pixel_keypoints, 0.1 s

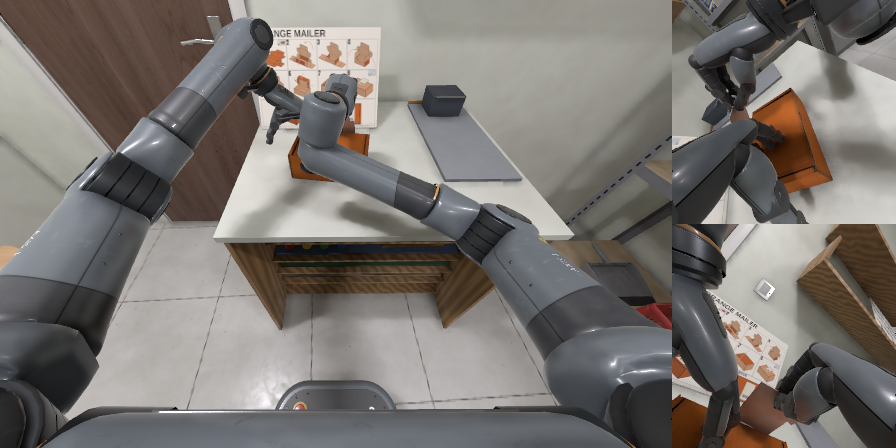R 7 -290 580, 11 -3 99, 25 -97 -6, 0, tips 17 39 123, 24 49 125, 6 51 124, -12 43 119. L -112 -223 621, -11 61 78, -98 4 -17, 96, tips 16 17 120, 29 -109 122, 6 -111 123, -18 -110 119. Base. Head 0 50. Camera 1226, 0 -64 -76

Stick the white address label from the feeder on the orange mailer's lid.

R496279490501329492503316492t506528487i498480490m500489494r500500500 L458311517436378510479382514t500500500i500500500m500500501r500500500 B500500500 E499500
